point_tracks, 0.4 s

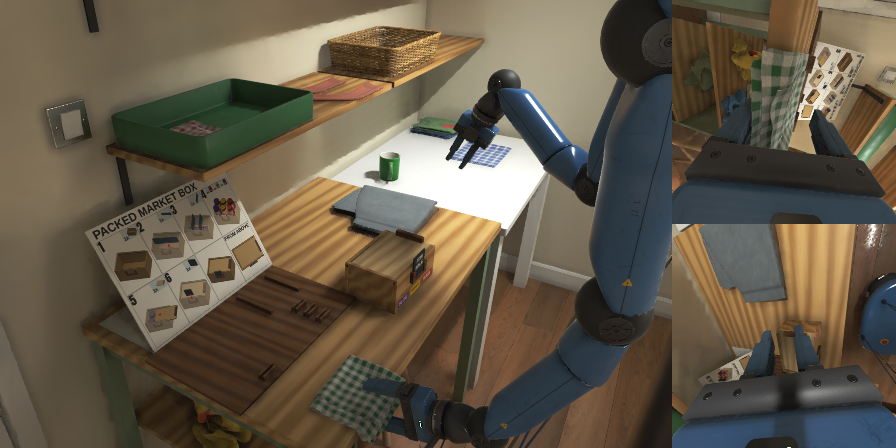R 316 -168 1384, -35 70 62, 79 58 -21, 30. L 77 351 1040, -83 -1 56, -22 -91 -35, 77. Base. Camera 815, 0 -88 -48
0: (480.1, 120.7, 1.310)
1: (448.2, 153.2, 1.389)
2: (464.1, 163.8, 1.379)
10: (431.3, 415.2, 0.972)
11: (369.6, 381.9, 1.023)
12: (379.2, 421.2, 1.057)
base: (0.000, 0.000, 0.000)

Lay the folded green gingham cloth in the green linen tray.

0: (480.1, 120.6, 1.310)
1: (448.2, 153.2, 1.390)
2: (464.1, 163.8, 1.379)
10: (434.5, 413.0, 0.971)
11: (373.1, 382.0, 1.023)
12: (381.5, 416.8, 1.053)
